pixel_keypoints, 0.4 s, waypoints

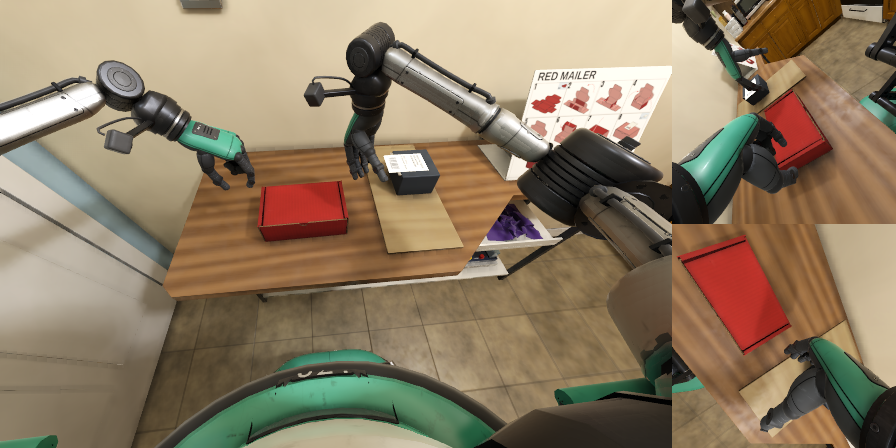R 72 -108 495, 36 86 36, -35 -23 91, 96, tips 15 -12 123, 22 106 124, 4 106 125, -12 107 122, -28 104 102. L -217 -88 492, 0 58 81, -99 11 -8, 21, tips 15 -21 124, 16 -72 125, 6 -44 74, -10 -40 66, -21 -39 59. Base. Head -6 49. Camera 1327, 1 -59 -81

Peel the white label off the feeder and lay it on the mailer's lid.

R519348567563409522534429521t500500500i500500501m500500500r500500500l500500500 L378365505391441503413437504t500502500i499497501m499500500r500500500l500500500 B500500500
